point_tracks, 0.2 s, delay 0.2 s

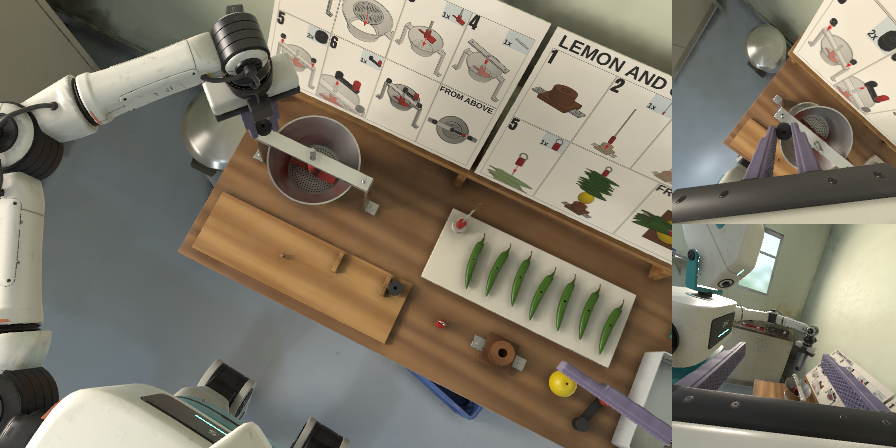R 201 209 620, -81 -56 20, 57 -82 3, 128. L -121 -163 1009, -1 23 97, 93 -36 9, 25. Base. Camera 1915, 0 -22 -97
0: (638.2, 504.0, 0.597)
1: (491.0, 488.1, 0.618)
2: (572.6, 368.0, 0.622)
10: (253.1, 92.6, 0.892)
11: (274.7, 120.0, 1.011)
12: (249.2, 129.3, 1.007)
base: (0.000, 0.000, 0.000)

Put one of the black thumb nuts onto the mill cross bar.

0: (638.3, 504.2, 0.597)
1: (491.1, 488.4, 0.618)
2: (572.7, 368.2, 0.622)
10: (251.9, 93.2, 0.898)
11: (266.5, 122.2, 1.016)
12: (255.3, 126.5, 1.014)
